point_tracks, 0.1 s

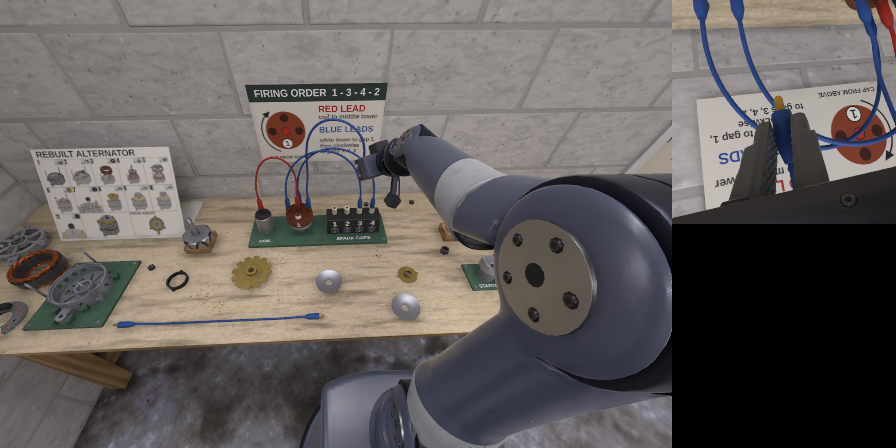R 74 -142 640, -31 -8 95, -91 33 -27, 14. Base. Head -2 46. Camera 663, 0 -70 -72
0: (387.8, 160.2, 0.526)
1: (369.6, 165.8, 0.644)
2: (358.1, 169.4, 0.635)
base: (0.000, 0.000, 0.000)
head: (-0.039, 0.802)

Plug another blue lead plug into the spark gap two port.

0: (381.6, 176.0, 0.572)
1: (363.4, 181.5, 0.688)
2: (356.9, 183.6, 0.683)
